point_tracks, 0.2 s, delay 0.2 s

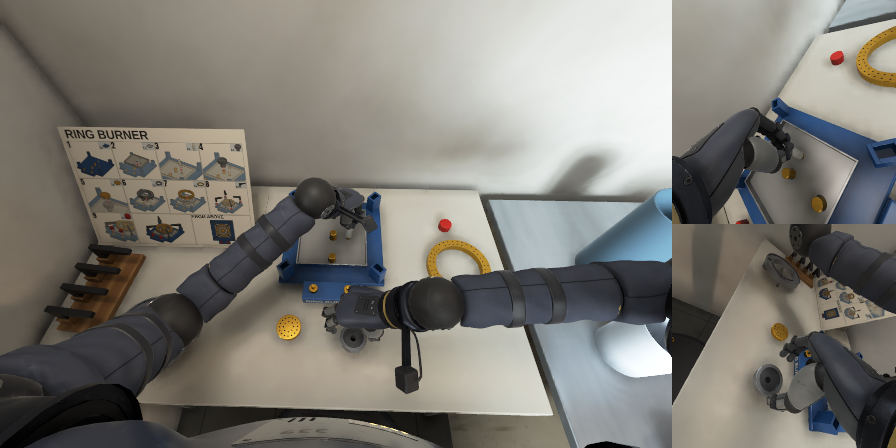R 33 209 575, 0 58 82, -96 -24 17, 62, tips 15 8 125, 23 85 125, 6 85 125, -10 40 66, -22 39 59. L 33 2 723, 1 58 82, -53 69 -49, 0, tips 16 -45 122, 22 -51 123, 6 -52 124, -10 -40 64, -21 -39 58. Base. Head 6 54. Camera 673, 0 -58 -81
0: (355.7, 309.0, 0.478)
1: (372.5, 336.3, 0.569)
2: (332.2, 323.8, 0.582)
3: (0.015, 0.008, 0.125)
4: (0.023, 0.085, 0.125)
5: (0.006, 0.085, 0.125)
6: (-0.010, 0.040, 0.066)
7: (-0.022, 0.039, 0.059)
10: (350.2, 191.1, 0.625)
11: (346.4, 226.5, 0.718)
12: (350.5, 220.9, 0.728)
13: (0.016, -0.045, 0.122)
14: (0.022, -0.051, 0.123)
15: (0.006, -0.052, 0.124)
16: (-0.010, -0.040, 0.064)
17: (-0.021, -0.039, 0.058)
base: (0.000, 0.000, 0.000)
head: (0.099, 0.950)

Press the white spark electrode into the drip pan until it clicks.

0: (355.7, 308.8, 0.478)
1: (372.4, 336.1, 0.569)
2: (332.3, 323.7, 0.583)
3: (0.015, 0.009, 0.125)
6: (-0.010, 0.041, 0.065)
7: (-0.021, 0.039, 0.059)
10: (349.4, 198.8, 0.644)
11: (345.3, 232.7, 0.736)
12: (349.4, 227.1, 0.746)
13: (0.015, -0.046, 0.122)
14: (0.023, -0.052, 0.124)
16: (-0.010, -0.040, 0.062)
17: (-0.020, -0.039, 0.056)
head: (0.098, 0.950)
